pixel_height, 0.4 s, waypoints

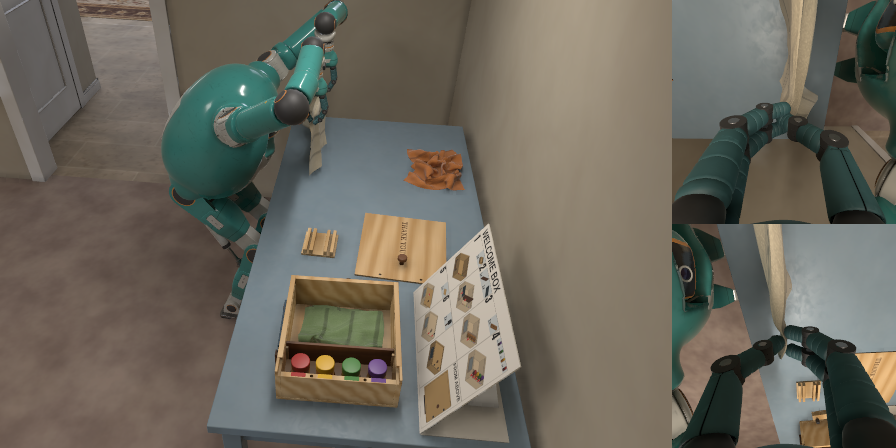R -42 864 1599, 1 100 0, 99 -1 -14, 0, tips 0 -8 144, 12 8 145, -12 8 145. L -10 863 1820, 1 100 0, -99 1 13, 0, tips 0 0 143, 12 -1 144, -12 -1 144. Base. Camera 1090, 2 63 77, 100 -4 0

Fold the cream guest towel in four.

R314119222500499500500t500516492i500488494m500487494 L325089222t500486492i500512494m500509495 B500500500
